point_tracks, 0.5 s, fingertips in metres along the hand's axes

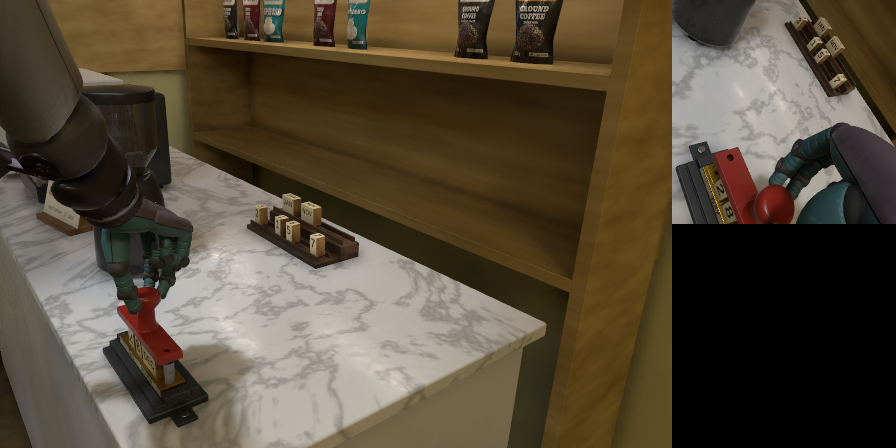R -221 80 644, -2 94 34, 27 -32 90, 26, tips 15 25 124, 24 67 125, 6 65 125, -10 43 56, -22 42 51. Base. Camera 414, 2 -94 -34
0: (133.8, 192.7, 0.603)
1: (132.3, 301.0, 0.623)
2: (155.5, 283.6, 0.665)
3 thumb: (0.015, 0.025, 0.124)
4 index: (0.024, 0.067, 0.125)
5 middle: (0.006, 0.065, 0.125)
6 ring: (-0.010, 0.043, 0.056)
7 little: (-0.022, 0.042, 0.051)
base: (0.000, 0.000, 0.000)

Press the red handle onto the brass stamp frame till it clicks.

0: (134.2, 199.7, 0.605)
1: (136.8, 304.2, 0.632)
2: (152.3, 292.4, 0.660)
3 thumb: (0.018, 0.058, 0.112)
4 index: (0.021, 0.049, 0.119)
5 middle: (0.006, 0.050, 0.118)
6 ring: (-0.011, 0.044, 0.056)
7 little: (-0.021, 0.041, 0.052)
